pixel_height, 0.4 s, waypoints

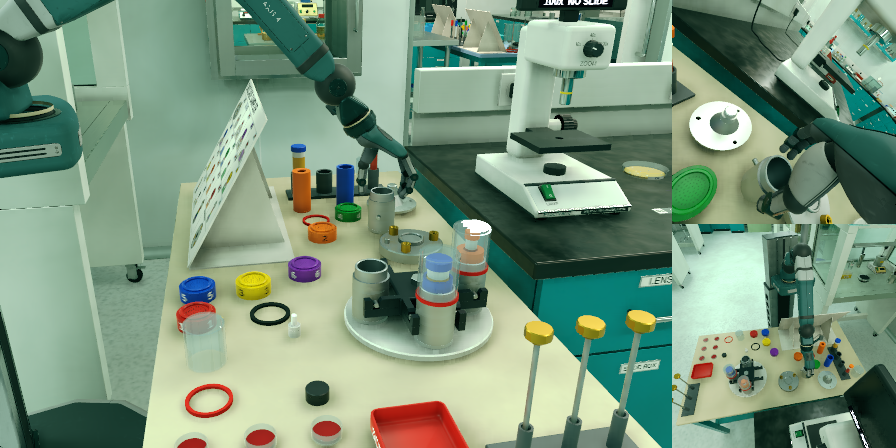R 96 397 1128, -7 100 2, 99 7 10, 64, tips 15 7 125, 22 86 126, 4 86 125. Base. Camera 485, 0 39 92, 100 0 0

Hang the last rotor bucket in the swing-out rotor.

R381187090495490494499t500500500i500500500m500500500 B500500500
